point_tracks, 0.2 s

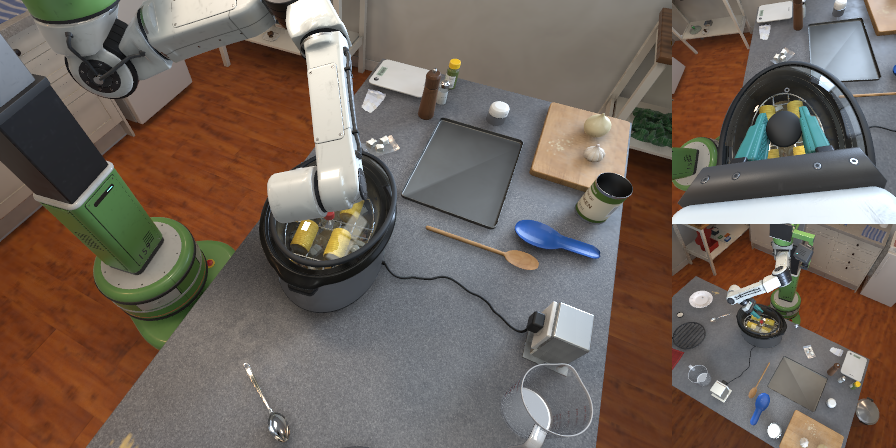R -2 -86 773, 24 -20 95, 95 24 -20, 42. Base. Camera 886, -3 -57 -82
0: (316.9, 186.8, 0.660)
1: (319.4, 177.1, 0.780)
2: (348.8, 183.7, 0.767)
base: (0.000, 0.000, 0.000)

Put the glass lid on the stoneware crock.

0: (314.9, 188.5, 0.682)
1: (315.8, 179.1, 0.801)
2: (339.0, 182.5, 0.794)
